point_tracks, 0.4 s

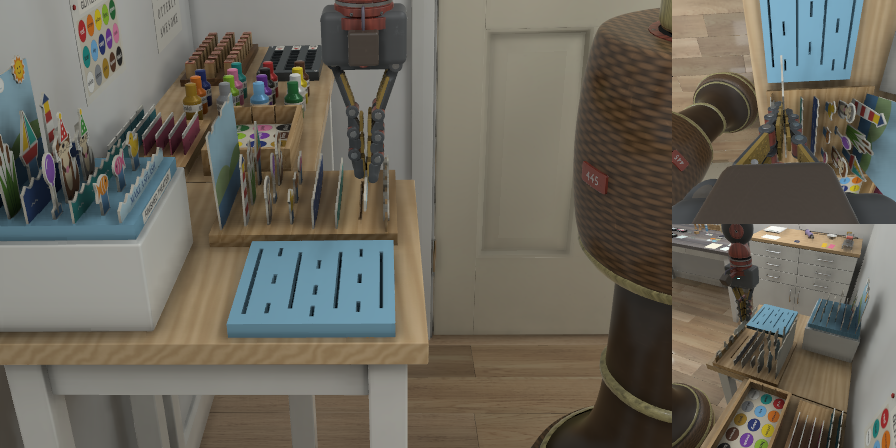R 36 -73 989, 3 90 44, -100 0 6, 1. Camera 1261, -4 -90 -43
0: (363.7, 60.4, 0.936)
1: (374.5, 160.9, 0.988)
2: (356.2, 161.1, 0.989)

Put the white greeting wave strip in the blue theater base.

0: (375.3, 93.2, 0.850)
1: (386.0, 202.0, 0.901)
2: (366.9, 202.1, 0.902)
